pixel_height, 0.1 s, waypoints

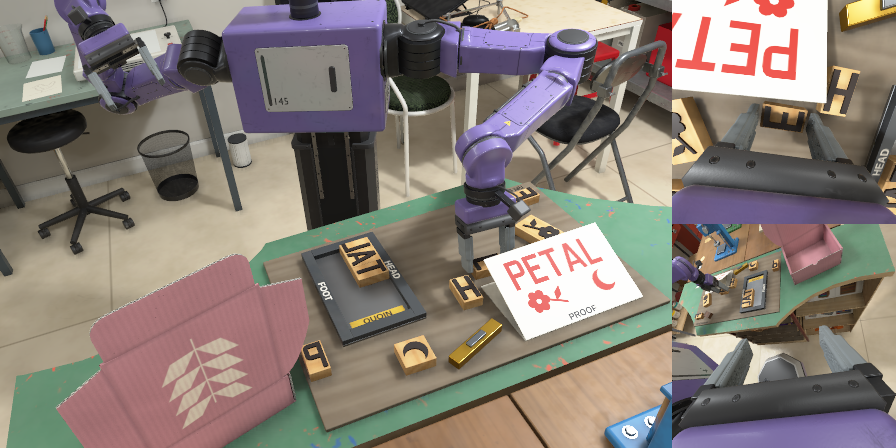R -433 418 996, 47 67 -58, -86 22 -46, 94. L 211 701 749, 6 98 -21, -97 0 -26, 67. Base. Camera 738, -6 62 78, 100 10 0

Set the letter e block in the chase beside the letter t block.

L486258037499500500483 B500500499
